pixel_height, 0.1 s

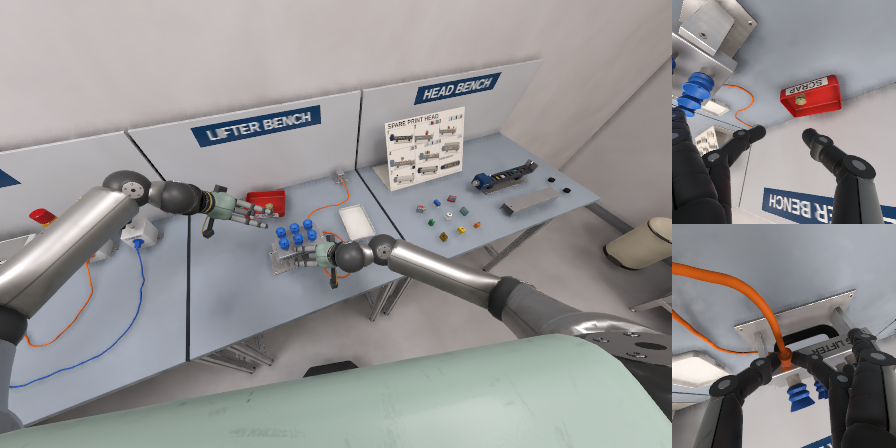R -56 658 383, -40 77 49, -91 -26 -32, 8, tips 0 -12 143, 23 78 145, 0 14 144, -23 78 145. L -303 550 485, 26 79 55, -91 0 42, 41, tips 0 30 145, 23 -103 129, 0 -29 147, -23 -103 129. Base. Camera 756, 0 79 61, 100 0 0

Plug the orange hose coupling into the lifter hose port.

R318252097500501500492t500533478i500500500m500453465r500500500 L242208205500500500501t500500500i500500500m500500500r500500500 B500500500
